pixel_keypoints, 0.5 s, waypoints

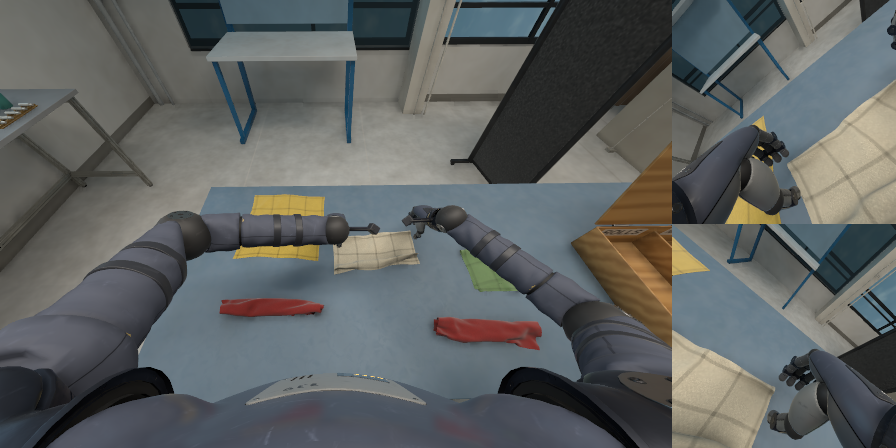R 273 17 785, 0 58 82, -3 -81 58, 44, tips 15 17 124, 21 76 126, 4 76 125, -13 77 122, -27 79 109. L 10 44 766, 0 59 81, 2 81 -59, 44, tips 15 -17 125, 21 -76 125, 4 -76 125, -12 -77 122, -28 -79 109. Base. Head 0 54. Camera 715, 0 -58 -81

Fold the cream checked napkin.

R583473500577518497569493503t500498500i500502500m500501500r500502500l500501500 L502491478500538476504510484t500501500i500499500m500498500r500499500l500499500 B500500500 E500500
